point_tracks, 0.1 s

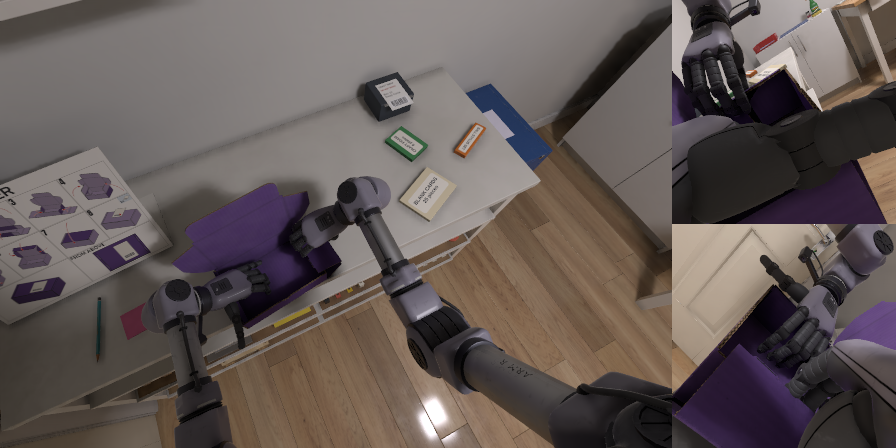R -56 56 842, -25 35 90, -85 37 -38, 44, tips 14 15 124, 23 76 125, 5 72 124, -14 86 122, -34 77 108. L -208 188 833, 24 35 90, -78 63 -3, 72, tips 120 4 40, 24 -82 125, 5 -84 122, -14 -82 120, -42 -112 96. Base. Camera 1662, 0 -42 -91
0: (323.4, 229.2, 0.734)
1: (323.9, 239.8, 0.854)
2: (302.3, 249.6, 0.830)
3: (0.014, 0.015, 0.124)
4: (0.023, 0.076, 0.125)
5: (0.005, 0.072, 0.124)
6: (-0.014, 0.086, 0.122)
7: (-0.034, 0.077, 0.108)
10: (227.9, 289.0, 0.724)
11: (239.2, 308.4, 0.831)
12: (267.5, 285.5, 0.834)
13: (0.120, 0.004, 0.040)
14: (0.024, -0.082, 0.125)
15: (0.005, -0.084, 0.122)
16: (-0.014, -0.082, 0.120)
17: (-0.042, -0.112, 0.096)
base: (0.000, 0.000, 0.000)

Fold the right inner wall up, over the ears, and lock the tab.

0: (322.4, 228.9, 0.735)
1: (322.4, 241.5, 0.852)
2: (305.7, 249.2, 0.835)
3: (0.017, 0.036, 0.121)
4: (0.022, 0.065, 0.124)
5: (0.005, 0.069, 0.124)
6: (-0.014, 0.083, 0.122)
7: (-0.034, 0.075, 0.109)
10: (232.2, 290.2, 0.739)
11: (240.9, 311.3, 0.842)
12: (269.4, 288.3, 0.850)
14: (0.024, -0.083, 0.126)
15: (0.005, -0.083, 0.124)
16: (-0.014, -0.080, 0.122)
17: (-0.042, -0.114, 0.094)
